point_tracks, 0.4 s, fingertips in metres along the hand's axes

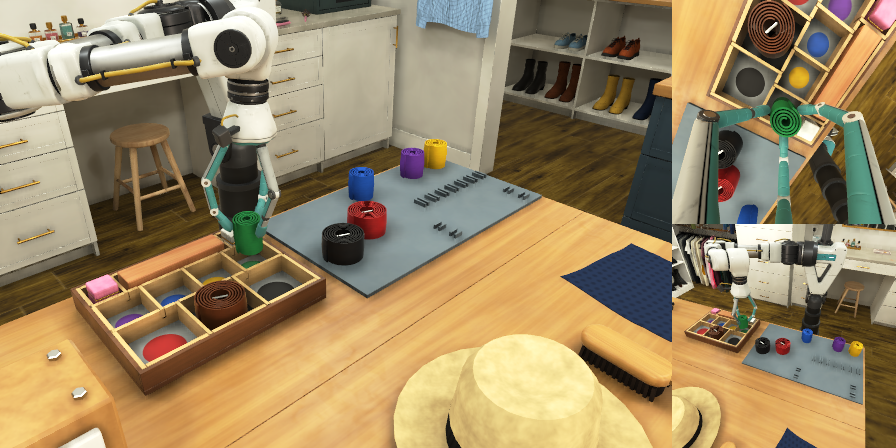R -142 0 911, -7 90 44, -67 -37 65, 47, tips 0 -30 198, 26 15 199, -26 14 199. Base. Camera 543, -1 -87 -49
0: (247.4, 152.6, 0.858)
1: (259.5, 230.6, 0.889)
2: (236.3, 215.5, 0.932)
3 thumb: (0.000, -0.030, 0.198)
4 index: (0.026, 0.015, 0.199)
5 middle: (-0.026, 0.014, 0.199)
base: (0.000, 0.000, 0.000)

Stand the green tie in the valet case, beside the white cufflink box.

0: (247.6, 162.1, 0.864)
1: (257.4, 237.3, 0.901)
2: (239.7, 225.3, 0.935)
3 thumb: (0.000, -0.022, 0.197)
4 index: (0.014, 0.008, 0.196)
5 middle: (-0.014, 0.008, 0.196)
